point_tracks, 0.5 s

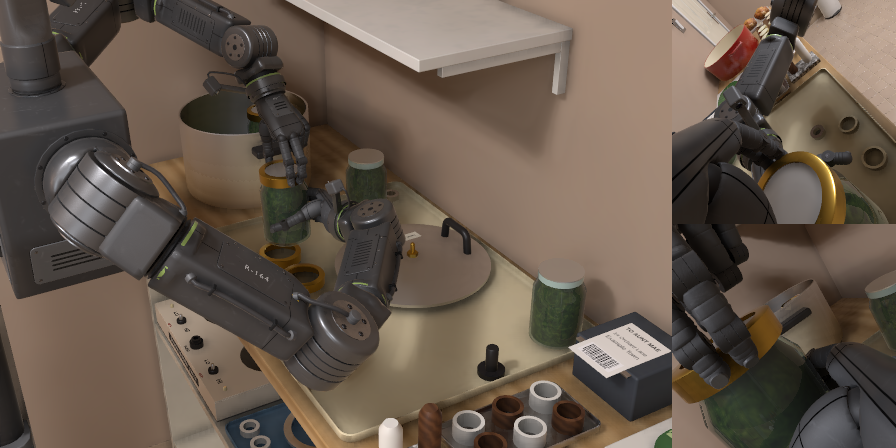R -86 -20 1469, -93 17 31, 20 -48 86, 81, tips 13 -17 100, 18 95 101, 3 95 102, -11 97 98, -23 91 83. L -87 -87 1439, 3 87 48, -57 -38 73, 68, tips 12 -1 105, 20 -81 106, 5 -81 106, -8 -36 47, -18 -35 43. Base. Camera 832, -3 -87 -49
0: (351.3, 197.2, 1.431)
1: (274.1, 225.5, 1.426)
2: (289.5, 196.6, 1.512)
3: (0.013, -0.017, 0.100)
4: (0.018, 0.095, 0.101)
5: (0.003, 0.095, 0.102)
6: (-0.011, 0.097, 0.098)
7: (-0.023, 0.091, 0.083)
10: (275.8, 97.6, 1.381)
11: (266.5, 159.4, 1.471)
12: (295.2, 178.0, 1.407)
13: (0.012, -0.001, 0.105)
14: (0.020, -0.081, 0.106)
15: (0.005, -0.081, 0.106)
16: (-0.008, -0.036, 0.047)
17: (-0.018, -0.035, 0.043)
base: (0.000, 0.000, 0.000)

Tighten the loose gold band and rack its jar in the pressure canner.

0: (332.2, 214.1, 1.385)
1: (257.5, 221.8, 1.436)
2: (300.9, 198.6, 1.501)
3: (0.013, -0.017, 0.099)
4: (0.019, 0.095, 0.101)
7: (-0.024, 0.094, 0.081)
10: (274.1, 96.2, 1.377)
11: (258.6, 164.6, 1.447)
12: (300.4, 170.2, 1.423)
13: (0.016, -0.040, 0.098)
14: (0.018, -0.058, 0.106)
15: (0.005, -0.062, 0.104)
16: (-0.008, -0.036, 0.046)
